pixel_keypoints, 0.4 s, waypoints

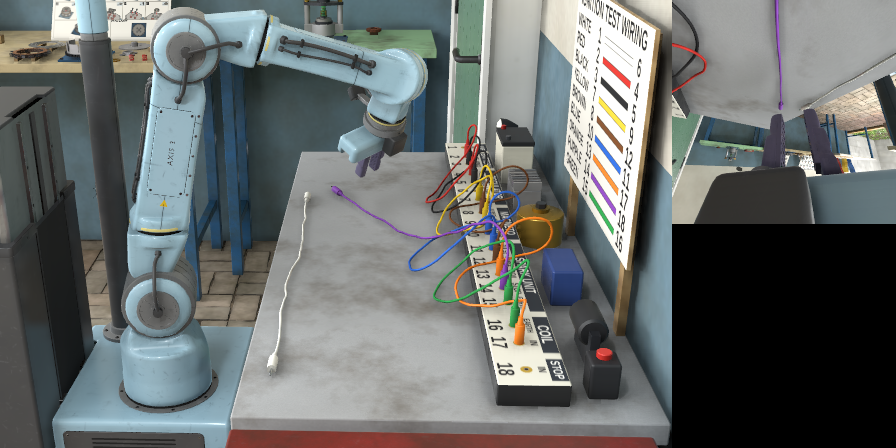R 63 -103 1541, -17 65 74, -75 40 -53, 21. Base. Camera 597, -1 -93 -38

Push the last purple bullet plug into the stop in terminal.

R542365562529409566510415570 B500500500
